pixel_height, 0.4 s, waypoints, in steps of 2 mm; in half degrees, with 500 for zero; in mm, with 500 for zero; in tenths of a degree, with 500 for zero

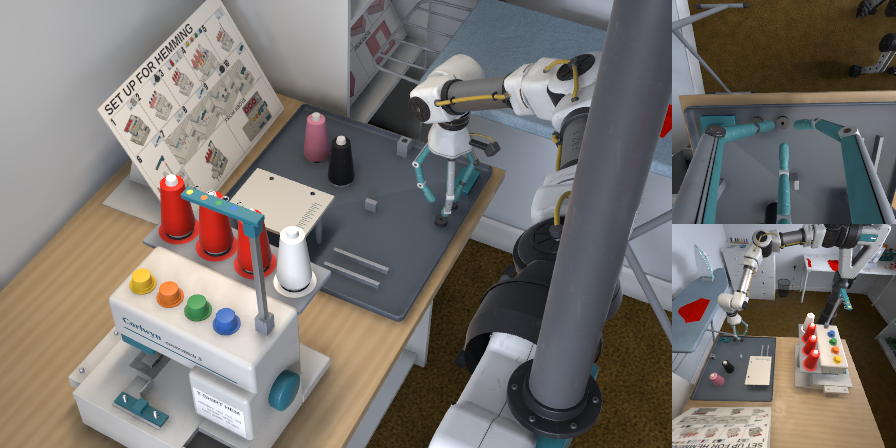R 204 1412 1405, 0 100 0, -85 0 -52, 35, tips 0 -23 200, 21 12 200, -21 12 200. Base. Camera 2243, 0 72 69, 100 0 0

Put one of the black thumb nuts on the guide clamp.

R441210401501497499500t500502500i499499500m501499500 B500500500
